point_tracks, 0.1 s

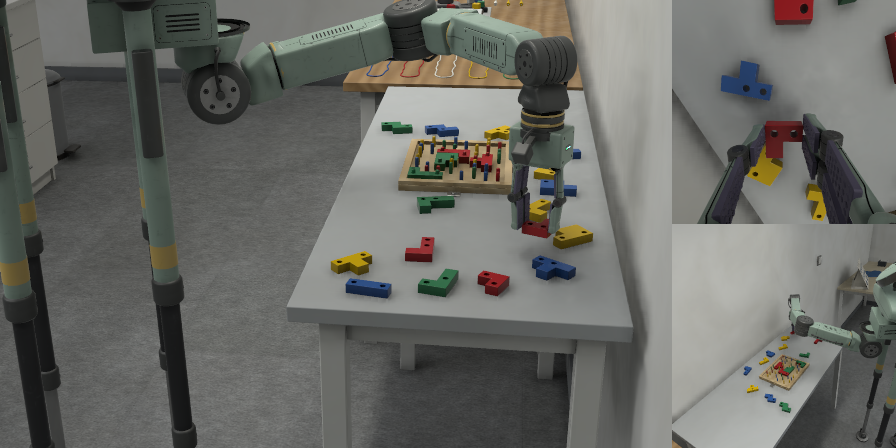R 311 -10 1549, 3 92 38, -83 -19 52, 42. Base. Camera 662, -2 -92 -39
0: (540.3, 142.5, 1.502)
1: (555.4, 220.3, 1.532)
2: (517.8, 212.8, 1.565)
base: (0.000, 0.000, 0.000)

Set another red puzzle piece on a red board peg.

0: (532.7, 129.3, 1.551)
1: (546.6, 202.5, 1.591)
2: (510.9, 200.3, 1.603)
